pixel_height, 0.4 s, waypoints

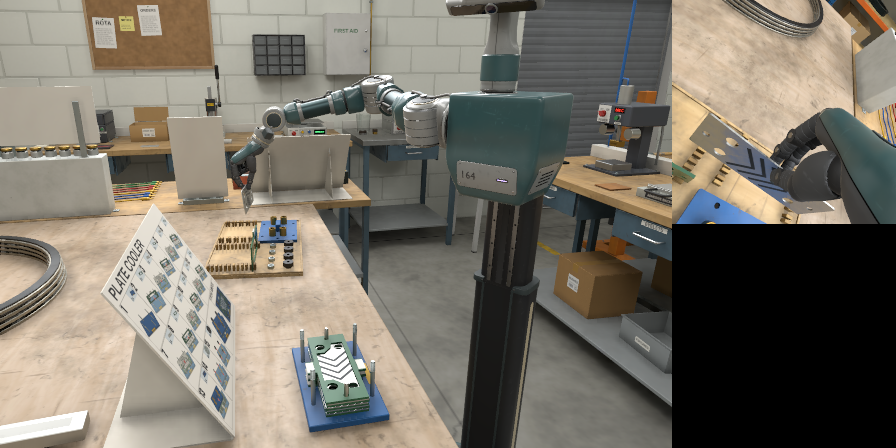R -279 359 1435, 4 100 3, -99 5 -10, 0, tips 15 42 125, 24 54 125, 7 53 126, -10 42 56, -22 42 51. Base. Camera 545, 0 32 95, 100 0 0

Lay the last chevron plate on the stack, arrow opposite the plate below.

R253198183505496471500t501518493i497492496m499490495r500500500l500500500 B500500500
